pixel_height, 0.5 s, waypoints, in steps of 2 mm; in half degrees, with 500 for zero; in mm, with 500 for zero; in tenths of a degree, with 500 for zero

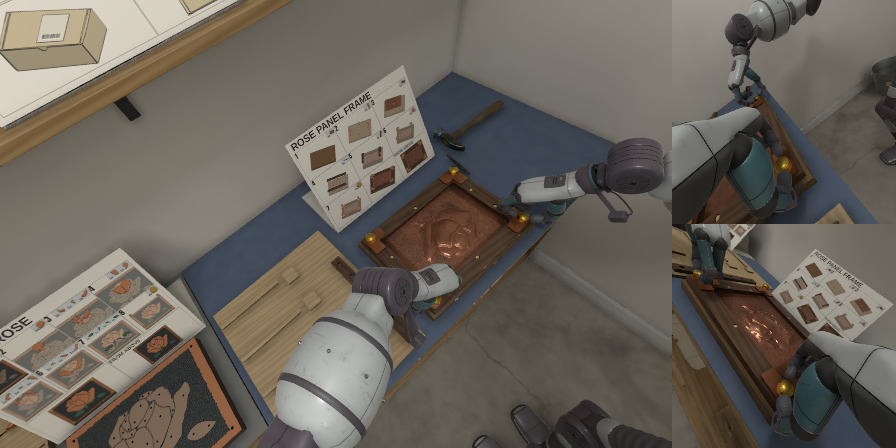R 369 760 446, -5 100 2, -91 -5 42, 15, tips 24 33 134, 26 83 136, 9 54 92. L 113 759 242, 5 100 3, -85 6 -52, 15, tips 24 -33 133, 26 -82 135, 9 -54 90. Base. Camera 1607, -14 84 53, 99 16 0

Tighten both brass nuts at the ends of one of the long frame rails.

R520216423500439500499t500500500i500500500m500500500 L433298423500439500499t500499500i500500500m500500501 B500500500
